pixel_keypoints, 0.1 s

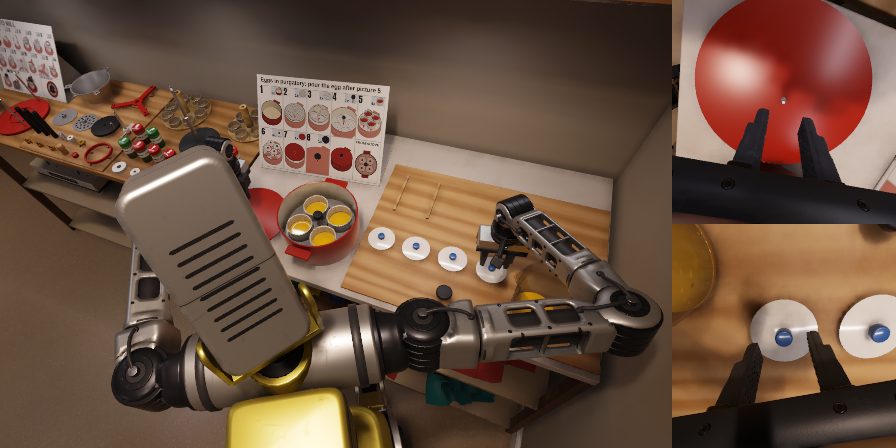R 398 95 994, 12 58 81, -97 -12 23, 45. L -273 -69 1169, 12 57 81, 31 -80 52, 30. Base. Camera 964, -12 -58 -81

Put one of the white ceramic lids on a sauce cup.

R665523518668563517642558517 L394423500 B500500500
